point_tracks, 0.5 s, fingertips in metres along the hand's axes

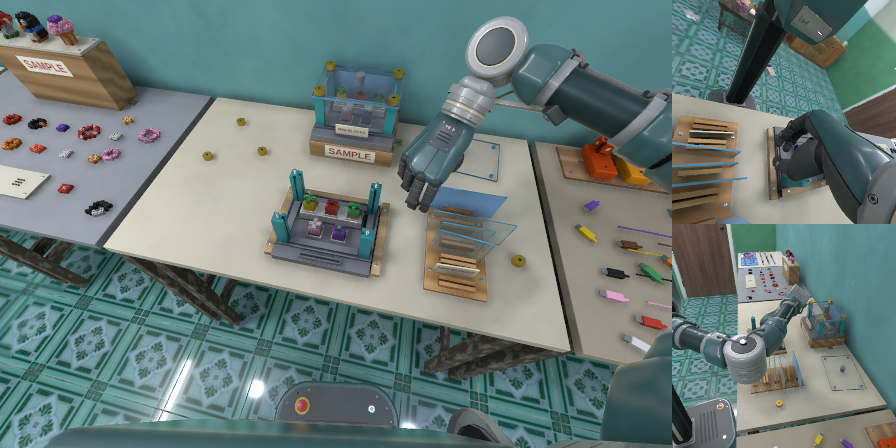R 155 -44 492, -1 54 84, -66 63 -41, 13, tips 15 33 125, 24 61 125, 6 61 125, -10 40 66, -21 40 59. Base. Head 2 57. Camera 536, 0 -55 -84
0: (447.7, 144.4, 0.391)
1: (429.2, 192.2, 0.498)
2: (419.1, 203.6, 0.485)
3 thumb: (0.015, 0.033, 0.125)
4 index: (0.024, 0.061, 0.125)
5 middle: (0.006, 0.061, 0.125)
6 ring: (-0.010, 0.040, 0.066)
7 little: (-0.021, 0.040, 0.059)
base: (0.000, 0.000, 0.000)
head: (0.038, 0.991)

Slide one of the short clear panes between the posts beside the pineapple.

0: (512.7, 170.2, 0.381)
1: (476.9, 211.9, 0.490)
2: (474.1, 226.7, 0.474)
5 middle: (0.006, 0.060, 0.125)
6 ring: (-0.010, 0.041, 0.066)
7 little: (-0.022, 0.040, 0.059)
head: (0.036, 0.991)
